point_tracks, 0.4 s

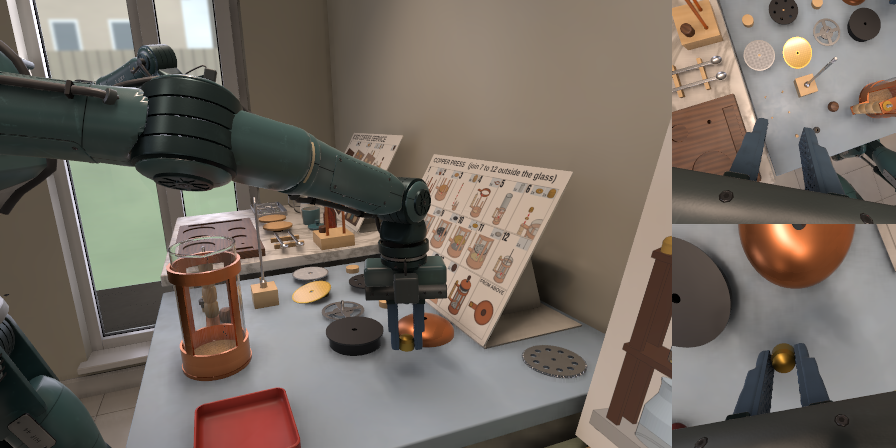R 103 169 630, 7 97 25, 99 -5 -10, 22. L -271 -153 911, 46 88 12, -23 26 -94, 32. Base. Camera 367, -6 -97 -24
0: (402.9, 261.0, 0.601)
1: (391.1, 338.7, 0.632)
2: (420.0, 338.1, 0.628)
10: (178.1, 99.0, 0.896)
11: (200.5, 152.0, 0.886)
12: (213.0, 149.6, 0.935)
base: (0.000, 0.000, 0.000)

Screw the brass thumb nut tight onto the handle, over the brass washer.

0: (358.7, 210.7, 0.610)
1: (353.8, 291.8, 0.633)
2: (372.1, 286.6, 0.647)
10: (178.0, 99.0, 0.896)
11: (200.4, 152.0, 0.886)
12: (212.9, 149.6, 0.935)
